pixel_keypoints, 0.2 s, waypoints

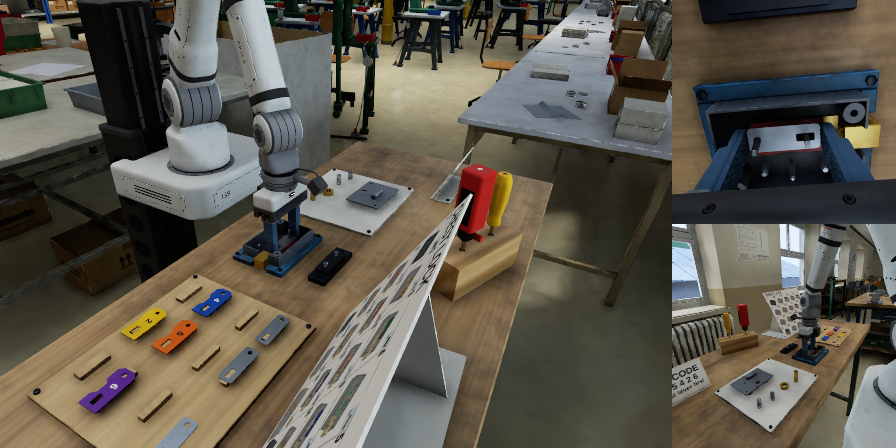R -105 31 857, -2 86 52, -49 44 -75, 62. Base. Camera 490, 2 -85 -52

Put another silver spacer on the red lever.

R444441499460505506433539493
